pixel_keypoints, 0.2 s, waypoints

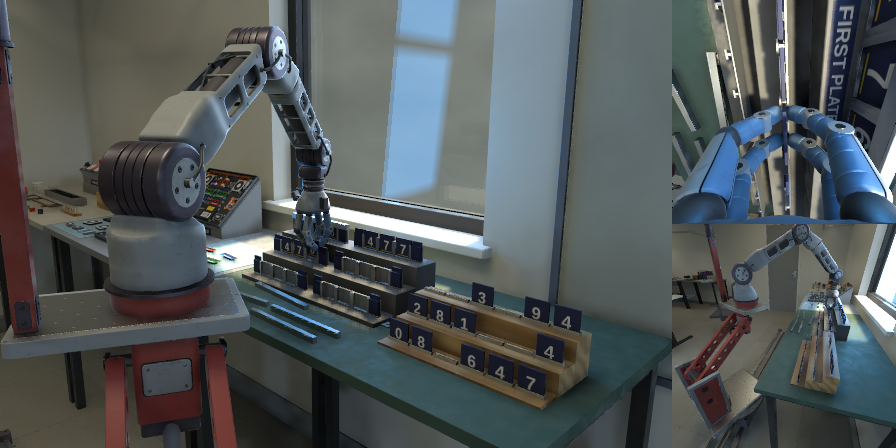R -63 54 1594, -1 97 22, 74 -14 66, 3, tips 18 -9 147, 18 10 147, -18 11 146, -18 -8 147. Base. Camera 516, 0 -98 -22

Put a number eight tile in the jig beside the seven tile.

R476458497472523495481521499t500494500i500505500m500506500r500493500 B500500500
